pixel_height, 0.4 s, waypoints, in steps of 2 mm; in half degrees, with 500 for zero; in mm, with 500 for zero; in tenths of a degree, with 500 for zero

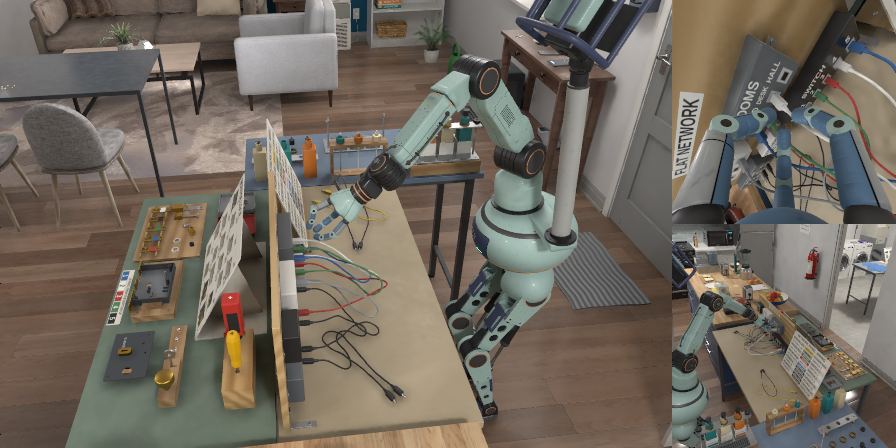R -71 873 1239, -75 66 -5, 66 75 4, 21, tips 0 -19 146, 16 10 147, -16 9 146. Base. Camera 1965, -1 57 82, 100 2 0

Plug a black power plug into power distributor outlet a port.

R341226548500500500505t500498500i502502500m498502500 B500500500
